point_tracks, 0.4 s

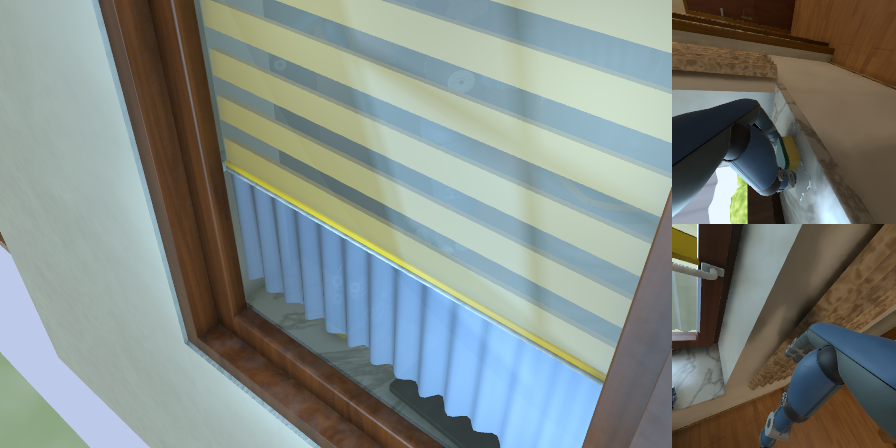R -52 -329 1588, 4 76 65, -100 6 -1, 154, tips 26 -17 196, 37 167 199, 7 168 200, -22 168 194. L 35 204 1611, -50 87 0, 73 42 -53, 25, tips 26 -38 198, 28 -109 201, 11 -70 117, -18 -65 105. Camera 2129, -4 -76 -65
0: (308.7, 27.2, 1.510)
1: (350.4, 75.0, 1.589)
2: (273.6, 79.3, 1.587)
3: (0.026, -0.017, 0.196)
4: (0.037, 0.167, 0.199)
5: (0.007, 0.168, 0.200)
6: (-0.022, 0.168, 0.194)
10: (376.5, 266.7, 1.611)
11: (357.7, 316.9, 1.598)
12: (343.0, 307.2, 1.623)
13: (0.026, -0.038, 0.198)
14: (0.028, -0.109, 0.201)
15: (0.011, -0.070, 0.117)
16: (-0.018, -0.065, 0.105)

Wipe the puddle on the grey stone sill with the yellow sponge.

0: (309.0, 27.3, 1.509)
1: (350.7, 75.0, 1.588)
2: (274.0, 79.4, 1.587)
10: (397.0, 277.8, 1.584)
11: (375.8, 327.4, 1.575)
12: (365.5, 320.8, 1.591)
13: (0.027, -0.043, 0.198)
14: (0.028, -0.105, 0.200)
15: (0.010, -0.070, 0.117)
